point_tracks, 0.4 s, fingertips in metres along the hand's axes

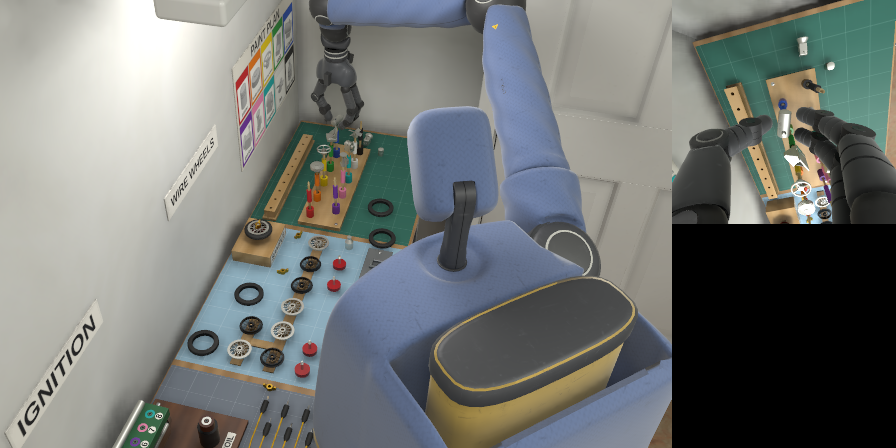R 2 -288 2018, 1 75 66, 85 33 -40, 30, tips 0 -27 177, 15 25 178, -15 26 178. Base. Camera 1249, 1 -75 -66
0: (335.3, 76.6, 1.939)
1: (328.0, 113.4, 2.028)
2: (343.8, 118.6, 2.008)
3 thumb: (0.000, -0.027, 0.177)
4 index: (0.015, 0.025, 0.178)
5 middle: (-0.015, 0.026, 0.178)
base: (0.000, 0.000, 0.000)

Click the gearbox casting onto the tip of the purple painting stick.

0: (335.9, 64.9, 1.919)
1: (328.3, 102.5, 2.008)
2: (344.7, 108.0, 1.987)
3 thumb: (0.000, -0.028, 0.177)
4 index: (0.015, 0.026, 0.178)
